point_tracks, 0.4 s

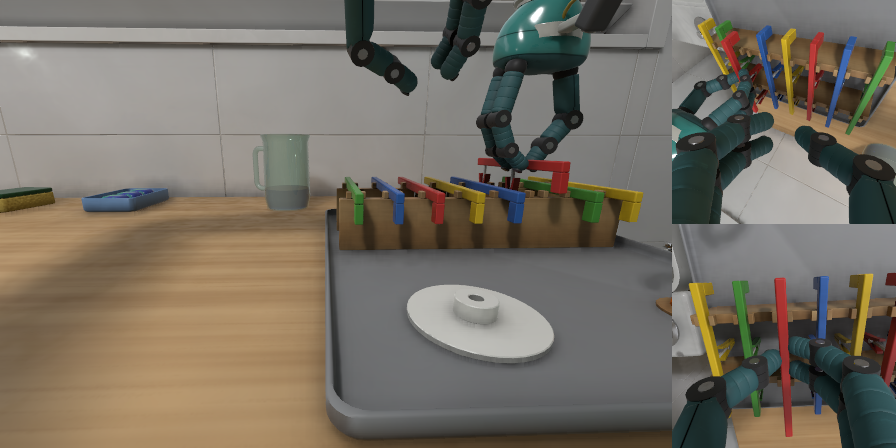R 209 -75 340, 0 97 25, -100 1 -4, 3, tips 0 -10 145, 12 10 146, -12 10 147. L 79 -140 272, 41 56 72, -90 39 21, 18, tips 0 18 145, 12 -17 146, -12 -17 146. Base. Head 0 14. Camera 1001, 0 -97 -25
0: (541.7, 34.7, 0.310)
1: (533.2, 155.7, 0.341)
2: (512.8, 155.7, 0.340)
3: (0.000, -0.010, 0.145)
4: (0.012, 0.010, 0.146)
5: (-0.012, 0.010, 0.147)
10: (383.5, -118.3, 0.186)
11: (404.0, 76.0, 0.276)
12: (444.6, 55.0, 0.268)
13: (0.000, 0.018, 0.145)
14: (0.012, -0.017, 0.146)
15: (-0.012, -0.017, 0.146)
base: (0.000, 0.000, 0.000)
head: (-0.001, 0.250)

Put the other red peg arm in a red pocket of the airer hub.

0: (575.3, -45.6, 0.285)
1: (556.8, 93.9, 0.323)
2: (535.5, 94.4, 0.327)
3: (0.000, 0.000, 0.141)
4: (0.012, 0.002, 0.143)
5: (-0.012, 0.002, 0.144)
10: (387.4, -115.0, 0.189)
11: (404.0, 78.5, 0.277)
12: (444.9, 58.6, 0.270)
